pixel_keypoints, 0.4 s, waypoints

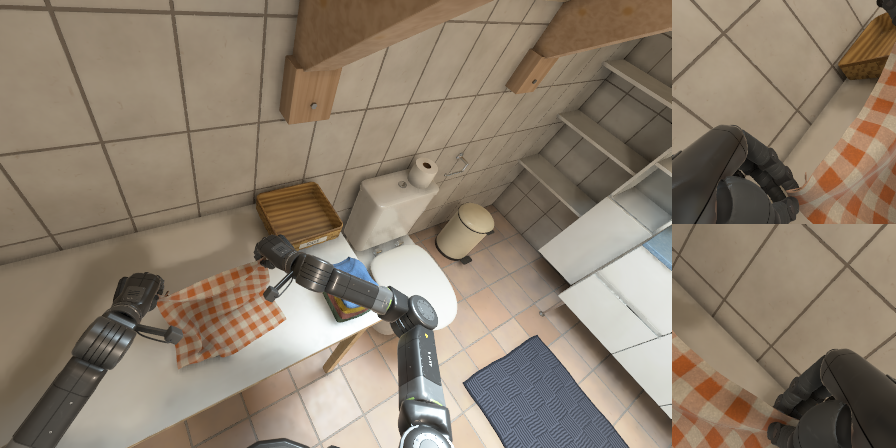R -202 99 904, -43 34 84, -57 -82 4, 0, tips 15 40 124, 21 54 126, 4 48 125, -13 47 122, -27 49 110. L -426 170 783, -27 32 91, -6 94 -35, 0, tips 15 -42 123, 21 -56 125, 4 -54 125, -13 -51 122, -27 -52 109. Base. Camera 994, 23 -60 -76

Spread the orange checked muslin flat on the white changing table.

R429529557421552551417543551t501513495i500491497m500497499r500501500l500500500 L308585568318604557321588559t501497499i499502500m500500500r500500500l500500500 B500500500
